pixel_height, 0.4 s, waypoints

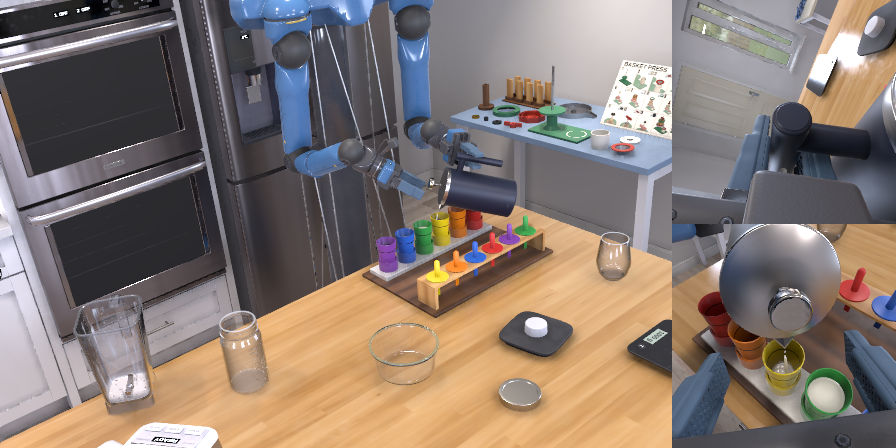R 147 854 1894, 83 53 -19, -12 -16 -98, 94. L 306 769 1863, 43 10 -90, -22 97 1, 24. Base. Camera 1049, -5 44 89, 99 11 0

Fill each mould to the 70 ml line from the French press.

R418188196500500500500 L474157284500498498476 B500500500
